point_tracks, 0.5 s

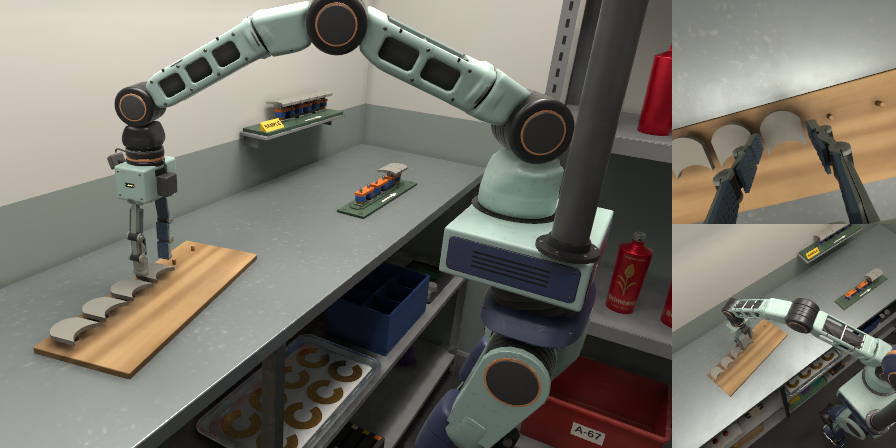R -339 59 1040, -6 92 38, 31 -35 88, 61. Base. Camera 531, 6 -92 -38
0: (147.3, 193.8, 0.993)
1: (138.3, 263.8, 1.004)
2: (164.4, 246.4, 1.075)
base: (0.000, 0.000, 0.000)

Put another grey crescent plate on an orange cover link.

0: (148.0, 201.4, 0.999)
1: (139.1, 271.1, 1.009)
2: (165.0, 253.2, 1.081)
